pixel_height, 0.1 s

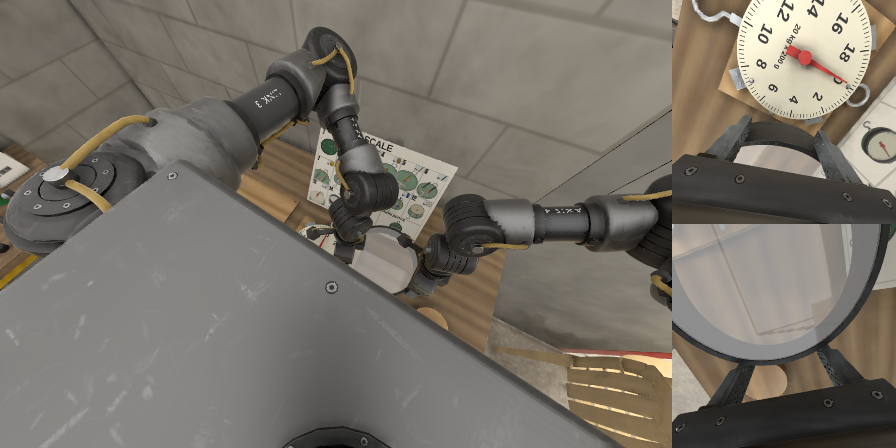R 218 613 142, 1 100 0, 54 0 84, 80. L 28 613 221, -1 100 0, 22 0 98, 81. Base. Head 34 63. Camera 725, 0 89 45, 100 0 0

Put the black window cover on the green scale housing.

R414278113500500501499 L346251113500501499499 B497500512 E500500
